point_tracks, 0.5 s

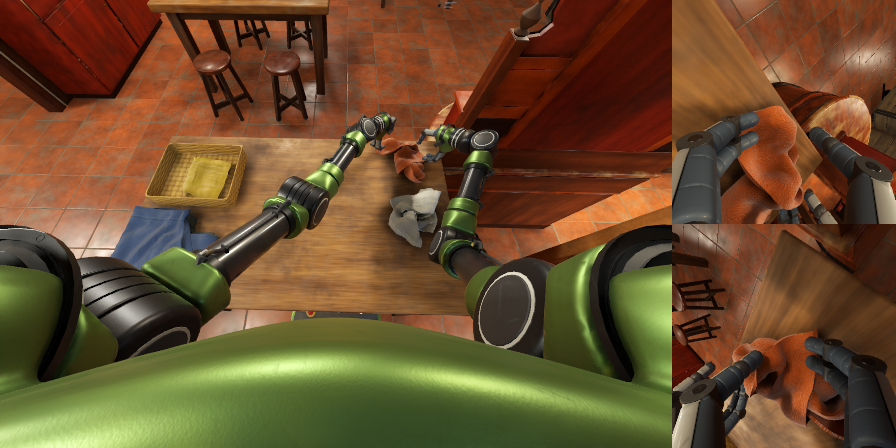R 345 -294 878, -29 -1 96, 52 84 16, 46, tips 0 -32 145, 12 31 146, -12 31 147. L 201 -352 906, 36 -3 93, 56 -79 -24, 55, tips 0 37 145, 12 -36 147, -12 -35 146. Base. Head 0 66. Camera 1537, 0 -41 -91
0: (446.5, 137.1, 0.763)
1: (419.2, 140.6, 0.872)
2: (426.7, 155.5, 0.883)
3: (0.000, -0.032, 0.145)
4: (0.012, 0.031, 0.146)
5: (-0.012, 0.031, 0.147)
10: (379.5, 124.7, 0.794)
11: (390.5, 127.7, 0.897)
12: (379.1, 144.2, 0.915)
13: (0.000, 0.037, 0.145)
14: (0.012, -0.036, 0.147)
15: (-0.012, -0.035, 0.146)
base: (0.000, 0.000, 0.000)
head: (0.000, 1.149)

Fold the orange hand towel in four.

0: (443.9, 137.2, 0.777)
1: (416.8, 142.8, 0.887)
2: (425.5, 156.9, 0.896)
10: (379.1, 126.3, 0.801)
11: (390.1, 129.1, 0.903)
12: (378.7, 145.5, 0.922)
13: (0.000, 0.037, 0.146)
15: (-0.012, -0.036, 0.146)
head: (0.002, 1.149)
